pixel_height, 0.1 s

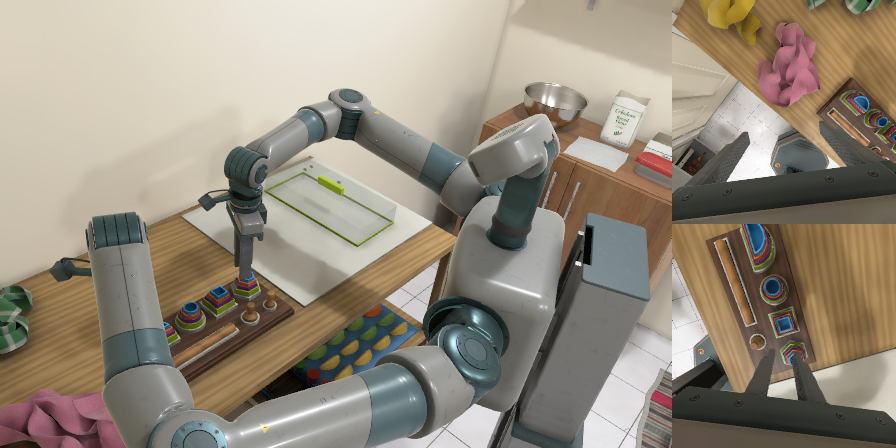R -111 899 1072, -1 100 0, -38 0 93, 33. L -239 797 678, 1 100 0, -13 0 99, 128. Base. Camera 1023, 6 58 81, 99 -11 0

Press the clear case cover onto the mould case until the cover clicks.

R258248128501518499500 L133366226500500500500 B500500500
